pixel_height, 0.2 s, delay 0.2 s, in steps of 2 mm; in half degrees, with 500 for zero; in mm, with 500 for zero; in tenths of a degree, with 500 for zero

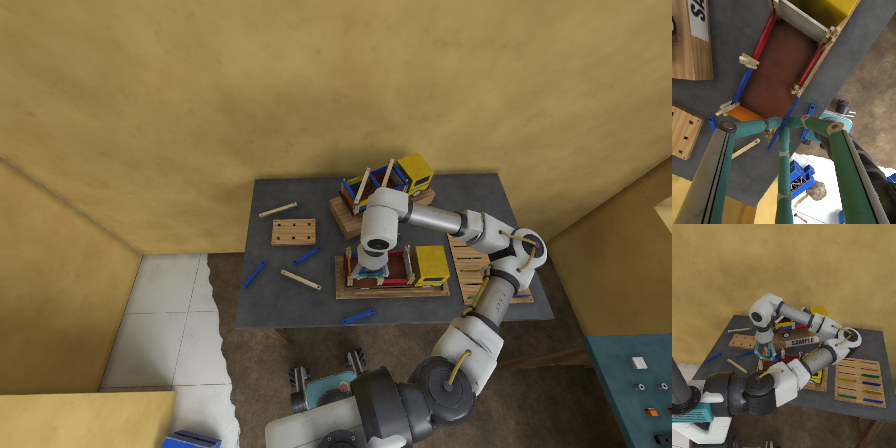R 93 841 304, 0 100 2, 3 2 -100, 1, tips 0 -9 200, 6 3 199, -4 3 198. Base. Camera 1817, 0 87 50, 100 0 0

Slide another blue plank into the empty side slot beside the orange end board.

R366273485504501500499t500514494i494490496m505489496 B500500500
